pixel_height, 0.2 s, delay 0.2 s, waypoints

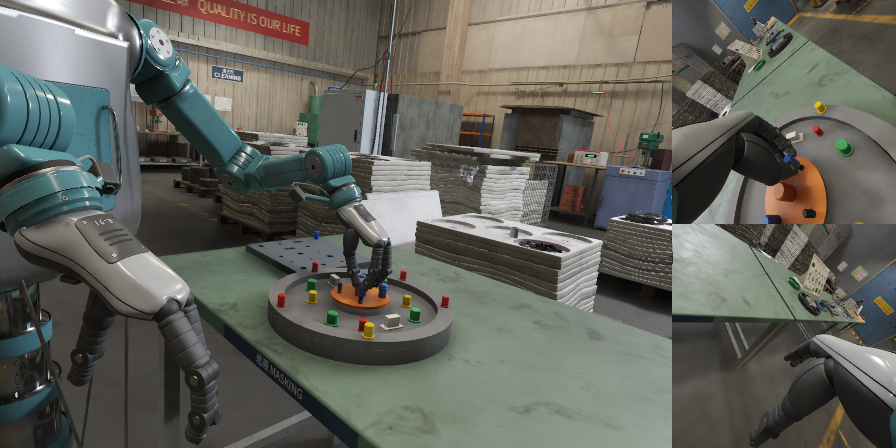R -131 205 289, 0 100 0, 94 0 -34, 96, tips 15 -12 123, 21 106 124, 4 106 125. L 69 257 718, 0 100 0, -84 0 54, 5, tips 15 -37 124, 24 -57 126, 6 -57 125. Base. Camera 342, 2 21 98, 100 -9 0

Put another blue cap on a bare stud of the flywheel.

R139390137 L361281084500500500495t502490497i499506498m500505498 B500500500
